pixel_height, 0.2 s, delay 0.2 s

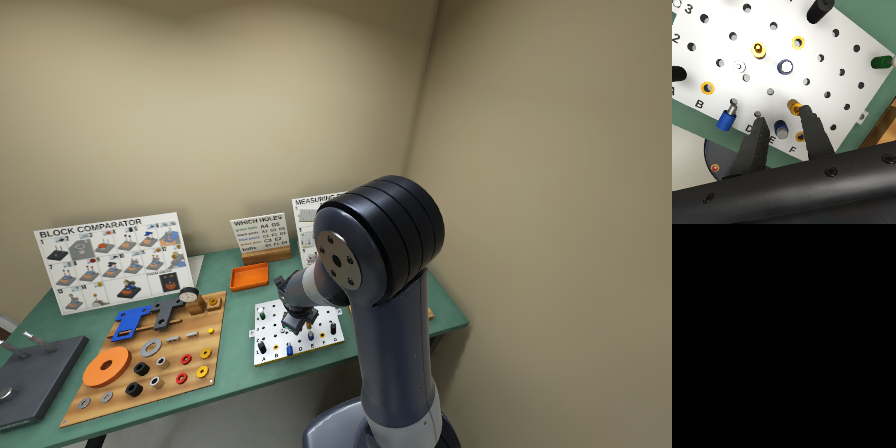R -98 638 351, -6 97 22, 46 -17 87, 34. Base. Camera 706, 0 61 79, 100 0 0

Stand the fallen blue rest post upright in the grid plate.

R298325065520443487500 B500500500
